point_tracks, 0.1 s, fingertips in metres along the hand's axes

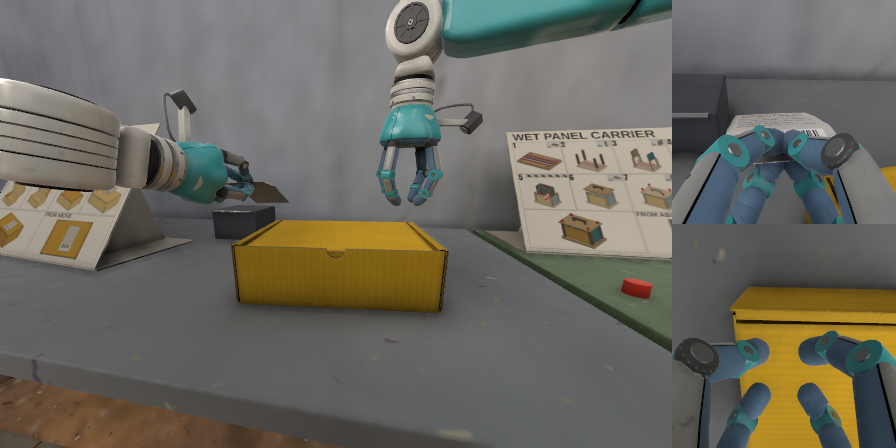R 108 -44 353, 0 97 24, -76 16 -63, 30, tips 0 -21 123, 21 0 123, 0 22 123, -22 0 123. L -157 -70 385, 31 -2 95, 65 -72 -23, 0, tips 0 6 123, 7 0 124, 0 -6 123, -7 0 122. Base. Head 0 12. Camera 157, 0 -98 -21
0: (409.6, 112.3, 0.324)
1: (412.4, 194.1, 0.369)
2: (394.6, 196.7, 0.337)
3 thumb: (0.000, -0.021, 0.123)
4 index: (0.021, 0.000, 0.123)
5 middle: (0.000, 0.022, 0.123)
6 ring: (-0.022, 0.000, 0.123)
10: (173.9, 167.0, 0.271)
11: (246.6, 177.8, 0.382)
12: (240.1, 186.7, 0.387)
13 thumb: (0.000, 0.006, 0.123)
14 index: (0.007, 0.000, 0.124)
15 middle: (0.000, -0.006, 0.123)
16 ring: (-0.007, 0.000, 0.122)
base: (0.000, 0.000, 0.000)
head: (-0.001, 0.208)

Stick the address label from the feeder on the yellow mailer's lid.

0: (409.7, 112.5, 0.324)
1: (412.4, 194.1, 0.369)
2: (394.6, 196.8, 0.337)
4 index: (0.022, 0.000, 0.123)
10: (206.5, 148.8, 0.245)
11: (273.1, 168.3, 0.358)
12: (265.6, 177.8, 0.362)
13 thumb: (0.000, -0.003, 0.118)
14 index: (-0.008, 0.000, 0.115)
15 middle: (0.000, 0.005, 0.116)
16 ring: (0.005, 0.000, 0.115)
